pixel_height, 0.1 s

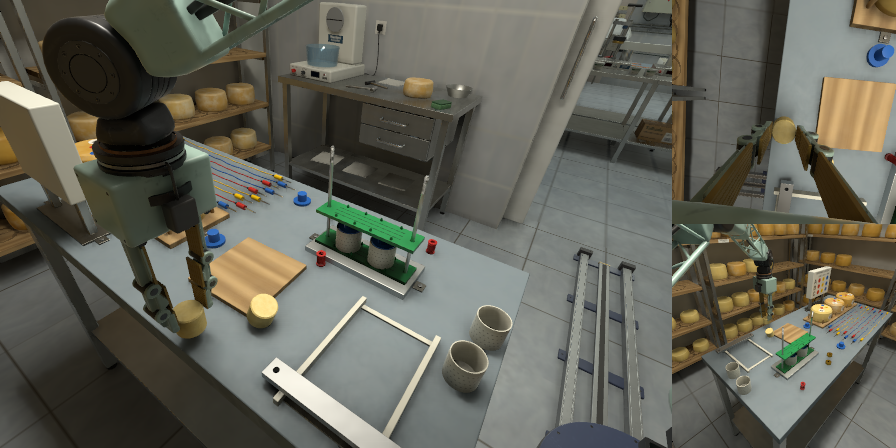R -210 408 361, 0 100 0, 57 0 82, 47. Base. Camera 496, 3 56 83, 100 -6 0

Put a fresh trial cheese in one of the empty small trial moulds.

R202295110500500500497 B500500500
